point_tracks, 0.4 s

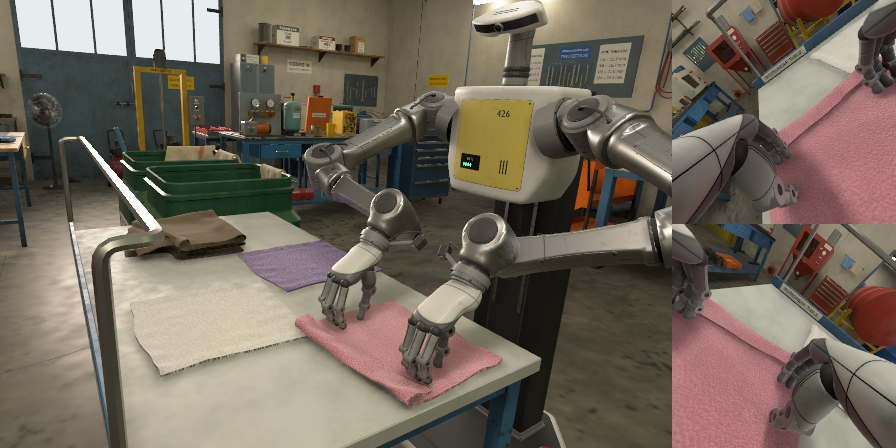R 30 187 885, -5 97 25, -79 11 -60, 37, tips 14 24 134, 25 78 135, 6 78 135, -11 78 131. L 151 234 737, -6 97 26, 79 -11 60, 37, tips 14 -24 134, 25 -77 135, 7 -77 135, -11 -78 132. Base. Camera 1236, 4 -96 -26
0: (354.0, 259.8, 0.854)
1: (360.9, 312.9, 0.902)
2: (338.9, 319.9, 0.867)
3: (0.014, 0.024, 0.134)
4: (0.025, 0.078, 0.135)
5: (0.006, 0.078, 0.135)
6: (-0.011, 0.078, 0.131)
10: (433.5, 296.8, 0.706)
11: (436.6, 358.0, 0.754)
12: (413.7, 368.4, 0.720)
13: (0.014, -0.024, 0.134)
14: (0.025, -0.077, 0.135)
15: (0.007, -0.077, 0.135)
16: (-0.011, -0.078, 0.132)
base: (0.000, 0.000, 0.000)

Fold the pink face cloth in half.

0: (353.7, 262.0, 0.855)
1: (360.7, 314.9, 0.903)
2: (338.6, 321.9, 0.868)
3: (0.015, 0.025, 0.134)
4: (0.025, 0.077, 0.135)
10: (433.2, 300.9, 0.709)
11: (436.3, 361.6, 0.757)
12: (413.5, 372.2, 0.722)
